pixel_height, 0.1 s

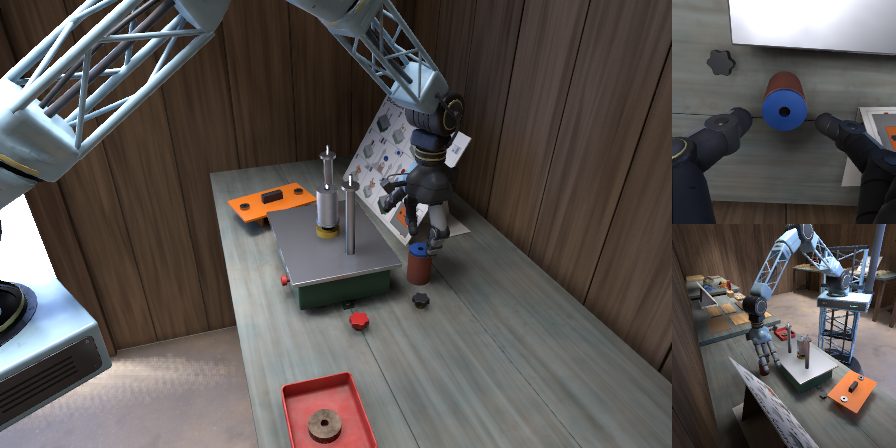R 180 551 860, 0 100 0, -30 0 96, 61, tips 0 -43 175, 30 125 157, 0 41 177, -30 124 157. Camera 663, 0 52 86, 100 1 0

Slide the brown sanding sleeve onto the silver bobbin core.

R420241098500500500501t500500500i500500501m500500500r500500500
